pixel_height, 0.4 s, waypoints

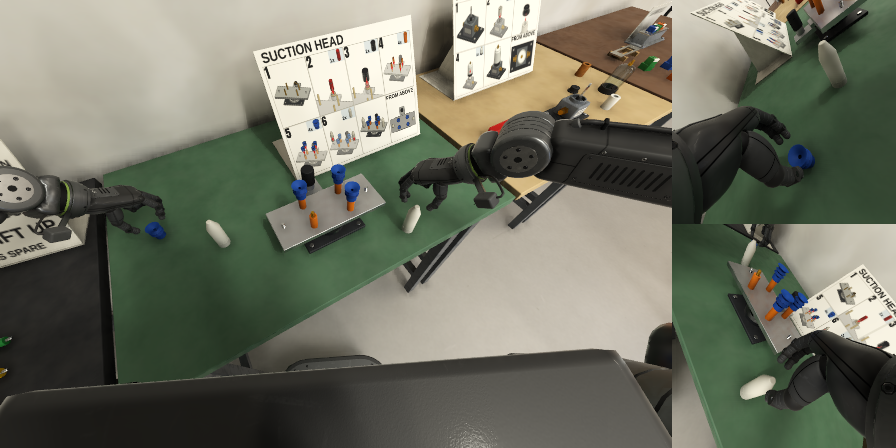R 169 405 320, 0 100 0, -85 0 53, 38, tips 13 14 104, 20 65 105, 5 65 105, -9 34 55, -18 33 50. L -412 455 302, 0 100 0, -64 0 -77, 41, tips 13 -13 104, 20 -66 105, 5 -66 105, -8 -34 56, -18 -33 50. Base. Camera 509, 0 84 55, 100 0 0

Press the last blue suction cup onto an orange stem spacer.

R417200104500500500499t500500500i500500500m500500500r500500500l501500499 L153226033500500500492t500495500i500505500m500505500l500500500 B500500500
